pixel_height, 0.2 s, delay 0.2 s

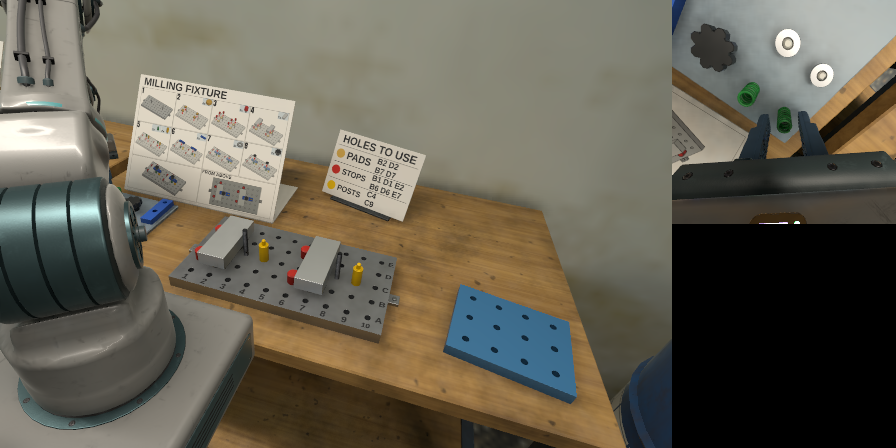R -539 504 797, -1 100 0, -86 -1 -50, 32. Base. Camera 552, 5 58 81, 100 -9 0

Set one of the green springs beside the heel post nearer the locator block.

R098184048500500500476 B500500500
